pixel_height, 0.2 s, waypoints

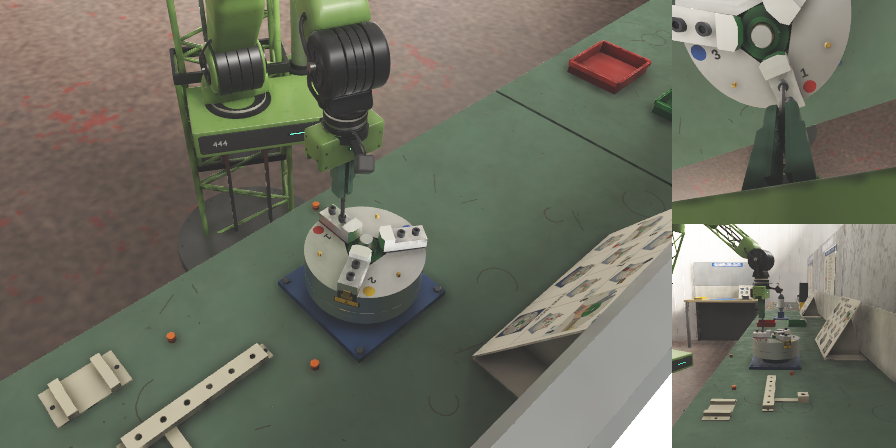R 26 650 695, 0 100 0, -83 0 -56, 5. Base. Camera 838, 2 72 70, 100 -2 0

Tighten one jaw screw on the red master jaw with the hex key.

R342194188500540500495 B500500500
